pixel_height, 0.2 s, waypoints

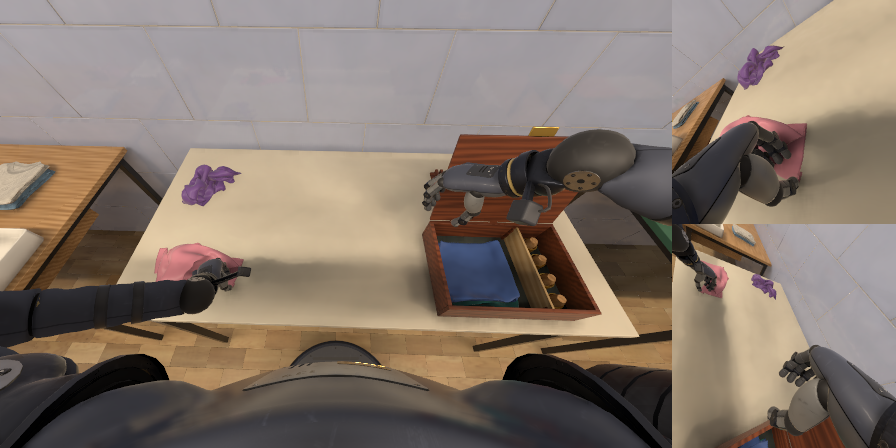R 219 396 283, 0 100 0, -71 0 70, 45, tips 15 17 124, 21 77 125, 4 77 125, -13 78 122, -28 79 109. L -328 692 244, 0 100 0, 45 0 -89, 26, tips 15 -25 124, 21 -66 125, 4 -67 125, -13 -65 122, -27 -72 110. Base. Head 0 57. Camera 707, 0 84 54, 100 0 0

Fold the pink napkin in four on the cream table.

R442211311500500500499t500500500i500500500m500500500r500499500l500499500 L226280012499500500492t500496500i500505500m500504500r500505500l500505500 B500500500
